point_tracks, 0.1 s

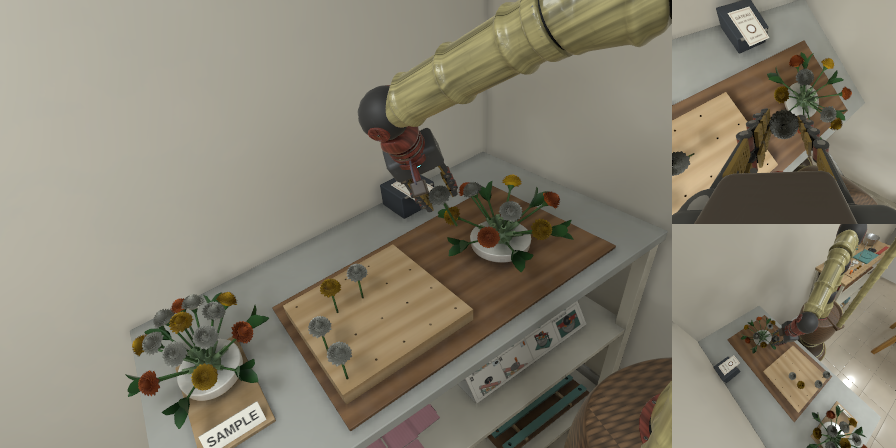R 210 -62 872, 49 39 78, 86 -37 -35, 43. Base. Camera 761, -20 -78 -59
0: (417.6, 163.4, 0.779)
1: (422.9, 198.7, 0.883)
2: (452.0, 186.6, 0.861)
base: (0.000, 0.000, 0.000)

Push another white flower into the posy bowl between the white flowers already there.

0: (442.4, 161.5, 0.798)
1: (448.9, 193.8, 0.901)
2: (473.0, 182.4, 0.881)
